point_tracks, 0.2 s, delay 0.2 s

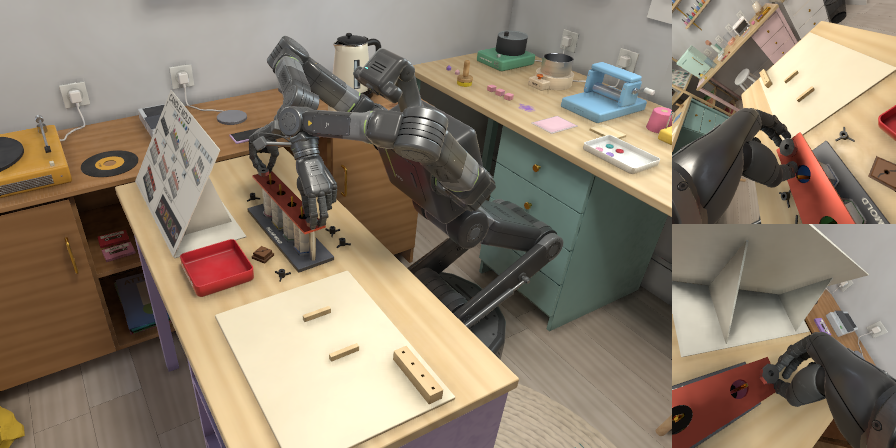R -191 -154 1540, -1 82 57, -93 -21 29, 7, tips 14 36 124, 24 59 126, 6 57 125, -10 41 64, -21 39 58. L -57 -17 1337, -1 83 56, -43 -51 75, 33, tips 15 -26 125, 25 -75 126, 6 -73 125, -10 -40 66, -22 -39 60. Base. Camera 878, 0 -82 -57
0: (261.4, 124.8, 1.472)
1: (268.8, 166.7, 1.536)
2: (259.8, 164.9, 1.544)
3: (0.014, 0.036, 0.124)
4: (0.024, 0.059, 0.126)
5: (0.006, 0.057, 0.125)
6: (-0.010, 0.041, 0.064)
7: (-0.021, 0.039, 0.058)
10: (309.7, 170.5, 1.271)
11: (306.2, 210.2, 1.357)
12: (315.1, 221.4, 1.318)
13: (0.015, -0.026, 0.125)
14: (0.025, -0.075, 0.126)
15: (0.006, -0.073, 0.125)
16: (-0.010, -0.040, 0.066)
17: (-0.022, -0.039, 0.060)
base: (0.000, 0.000, 0.000)

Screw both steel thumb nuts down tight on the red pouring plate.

0: (261.3, 124.8, 1.471)
1: (268.5, 166.6, 1.536)
2: (260.0, 164.9, 1.543)
3: (0.015, 0.037, 0.124)
4: (0.023, 0.057, 0.125)
10: (309.3, 170.7, 1.271)
11: (308.2, 213.1, 1.347)
12: (312.6, 218.4, 1.329)
13: (0.017, -0.051, 0.116)
14: (0.022, -0.059, 0.121)
15: (0.006, -0.060, 0.120)
16: (-0.010, -0.040, 0.063)
17: (-0.021, -0.039, 0.057)
